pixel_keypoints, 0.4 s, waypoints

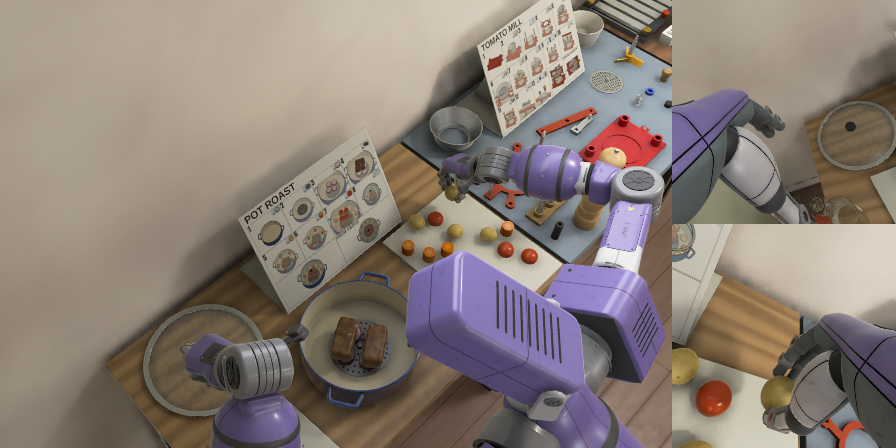R 284 -81 1750, 1 58 81, -48 -71 52, 33, tips 16 21 125, 24 69 125, 6 70 125, -10 42 58. L -170 236 1101, 1 58 81, 81 47 -35, 96, tips 15 12 123, 23 -106 124, 6 -106 125, -10 -40 67. Base. Camera 2196, -1 -58 -81

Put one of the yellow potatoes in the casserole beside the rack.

R611408471611465475599449470t500508498i500499500m500496499r500501499 L377674500t500500500i499500500m500500500r500500500 B500500500
